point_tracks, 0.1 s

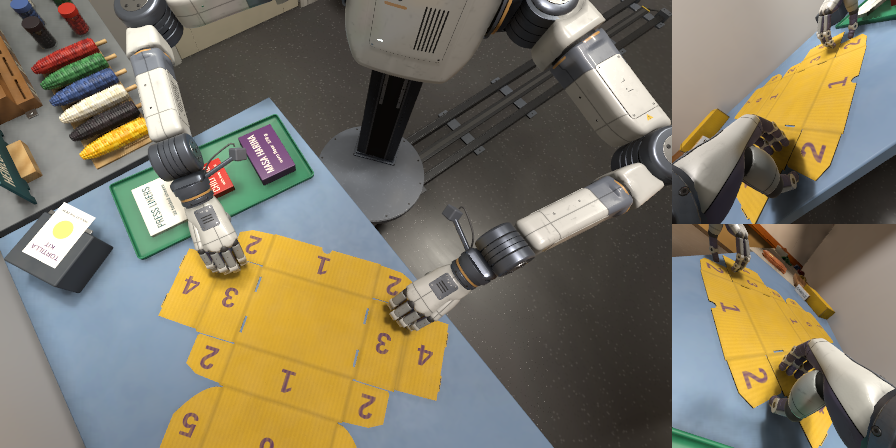R -211 58 734, 5 54 84, 45 74 -50, 41, tips 14 18 124, 21 74 125, 4 74 125, -12 75 122, -27 77 109. L 142 158 714, -24 45 86, 83 -37 43, 41, tips 14 -19 124, 21 -74 125, 4 -75 126, -13 -75 122, -27 -77 109. Base. Camera 1537, 5 -36 -93
0: (215.1, 219.4, 0.633)
1: (230.3, 239.6, 0.749)
2: (239.3, 262.1, 0.719)
3: (0.014, 0.018, 0.124)
4: (0.021, 0.074, 0.125)
5: (0.004, 0.074, 0.125)
6: (-0.012, 0.075, 0.122)
7: (-0.027, 0.077, 0.109)
10: (432.6, 282.2, 0.611)
11: (415.3, 293.4, 0.727)
12: (393.2, 307.2, 0.701)
13: (0.014, -0.019, 0.124)
14: (0.021, -0.074, 0.125)
15: (0.004, -0.075, 0.126)
16: (-0.013, -0.075, 0.122)
17: (-0.027, -0.077, 0.109)
base: (0.000, 0.000, 0.000)

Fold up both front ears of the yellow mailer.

0: (219.7, 220.6, 0.633)
1: (234.2, 240.6, 0.749)
2: (243.4, 263.4, 0.718)
3: (0.015, 0.018, 0.125)
5: (0.004, 0.074, 0.126)
7: (-0.027, 0.076, 0.109)
10: (427.7, 280.7, 0.612)
11: (411.2, 292.1, 0.728)
12: (388.8, 306.1, 0.702)
13: (0.015, -0.018, 0.124)
14: (0.021, -0.074, 0.126)
